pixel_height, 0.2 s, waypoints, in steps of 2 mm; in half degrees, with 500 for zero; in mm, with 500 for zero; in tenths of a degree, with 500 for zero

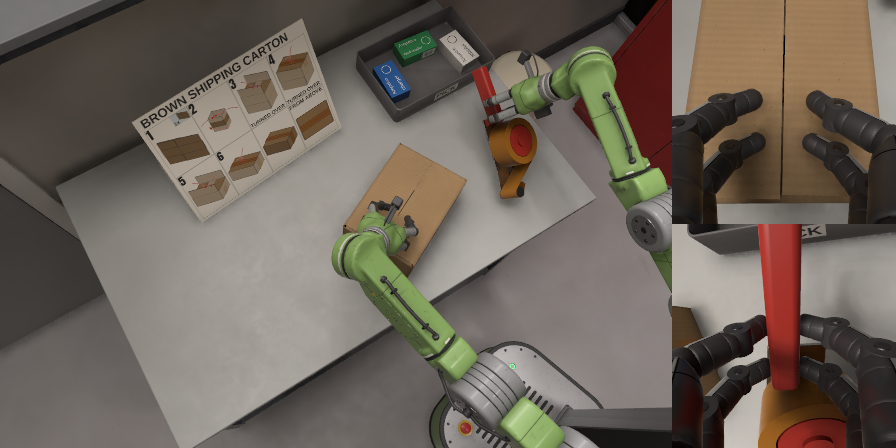R 384 1087 662, -45 87 21, 80 28 52, 15, tips 19 -16 144, 18 16 145, -18 16 146, -18 -16 145. L 142 1095 389, 35 77 54, 84 1 -55, 30, tips 18 23 147, 18 -23 147, -18 -22 146, -18 23 147. Base. Camera 2076, 2 94 33, 100 -2 0

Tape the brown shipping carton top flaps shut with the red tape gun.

R494091513521510552485t500519491i500470483m500469482r500530483 L392221487500501500501t500501500i500500500m500502500r500501501 B500500500
